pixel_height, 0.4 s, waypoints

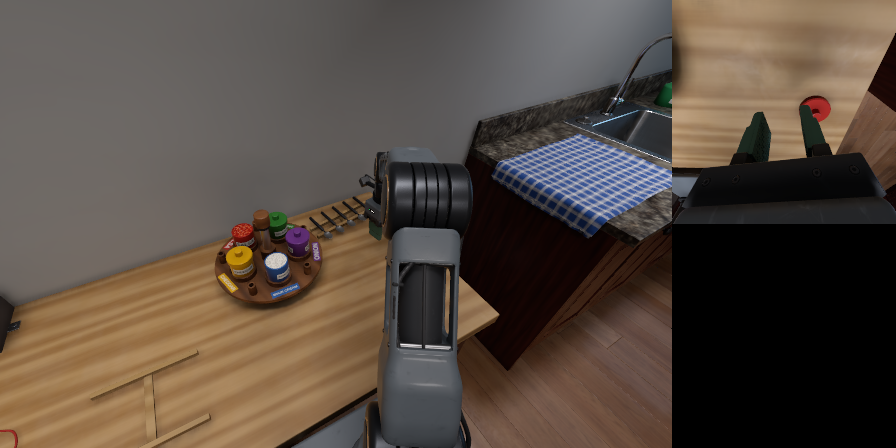R 123 559 612, -1 100 0, 78 1 63, 38. Base. Camera 660, 0 66 75, 100 0 0

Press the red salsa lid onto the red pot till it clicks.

R408238078500521499500 B500500500
